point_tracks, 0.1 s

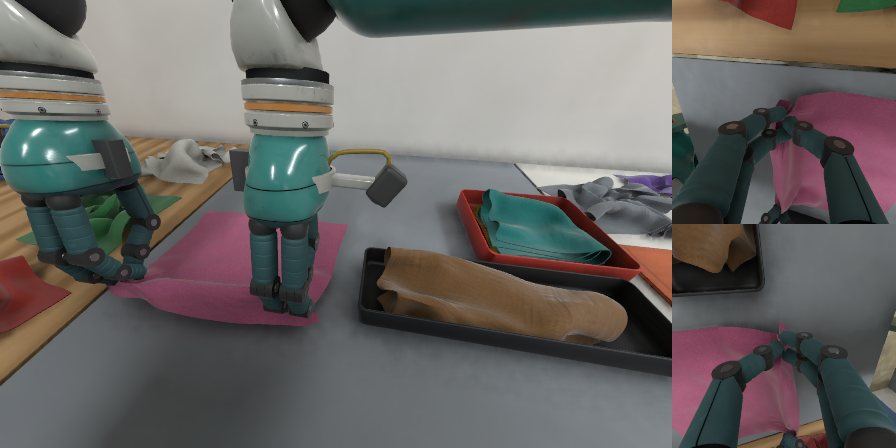R -38 69 230, -4 91 42, -18 40 -90, 0, tips 0 -9 146, 12 3 147, -12 4 147. L -226 48 256, -4 91 41, 16 -40 90, 0, tips 0 7 146, 12 -6 148, -12 4 143. Base. Head 12 38. Camera 247, 0 -79 -62
0: (290.9, 169.0, 0.180)
1: (298.5, 287.9, 0.239)
2: (291.6, 301.9, 0.221)
3: (0.000, -0.009, 0.146)
4: (0.012, 0.003, 0.147)
5: (-0.012, 0.004, 0.147)
10: (77.0, 151.3, 0.206)
11: (131.5, 262.6, 0.265)
12: (113.5, 273.3, 0.247)
13: (0.000, 0.007, 0.146)
14: (0.012, -0.006, 0.148)
15: (-0.012, 0.004, 0.143)
base: (0.000, 0.000, 0.000)
head: (0.211, 0.664)

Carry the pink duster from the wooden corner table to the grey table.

0: (287.3, 187.2, 0.176)
1: (295.4, 305.6, 0.233)
2: (288.0, 321.2, 0.215)
3: (0.000, 0.007, 0.138)
4: (0.012, -0.009, 0.141)
5: (-0.012, -0.010, 0.141)
10: (68.8, 168.0, 0.202)
11: (124.4, 278.7, 0.258)
12: (105.2, 290.7, 0.240)
13: (0.000, -0.008, 0.138)
14: (0.012, 0.009, 0.141)
15: (-0.012, 0.008, 0.141)
